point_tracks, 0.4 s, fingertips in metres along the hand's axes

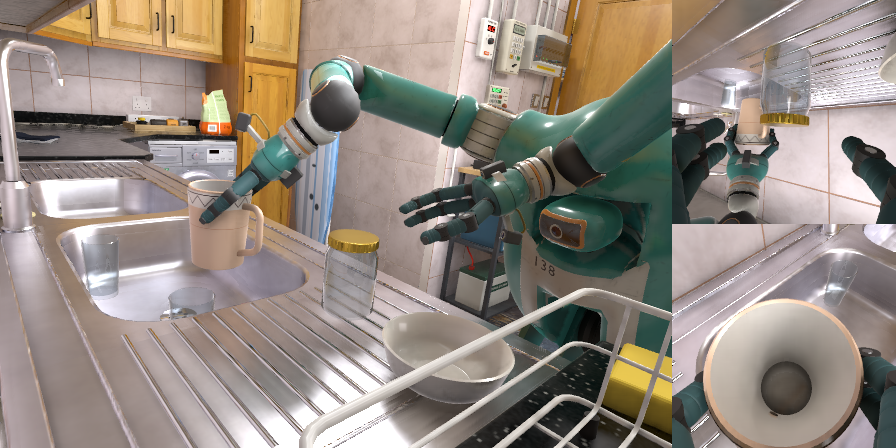R -180 -26 668, -76 61 20, 4 -27 96, 80, tips 0 -49 145, 12 48 147, -12 48 147. L 120 0 607, -93 37 6, 5 26 -96, 100, tips 0 59 146, 12 -58 147, -12 -58 147. Camera 417, 9 -96 -26
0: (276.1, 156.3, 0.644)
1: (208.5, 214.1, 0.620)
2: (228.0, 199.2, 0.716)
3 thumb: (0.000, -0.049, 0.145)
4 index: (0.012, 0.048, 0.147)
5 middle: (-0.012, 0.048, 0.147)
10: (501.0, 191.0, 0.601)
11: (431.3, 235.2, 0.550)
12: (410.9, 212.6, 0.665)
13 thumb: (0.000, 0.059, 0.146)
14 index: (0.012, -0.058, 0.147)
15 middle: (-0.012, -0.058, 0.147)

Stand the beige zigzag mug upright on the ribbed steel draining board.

0: (299.6, 161.9, 0.580)
1: (233.9, 230.7, 0.542)
2: (232.6, 212.8, 0.621)
3 thumb: (0.000, -0.025, 0.143)
4 index: (0.012, 0.028, 0.145)
5 middle: (-0.012, 0.028, 0.145)
10: (501.2, 190.8, 0.601)
11: (431.5, 234.9, 0.550)
12: (411.0, 212.4, 0.665)
14 index: (0.012, -0.058, 0.146)
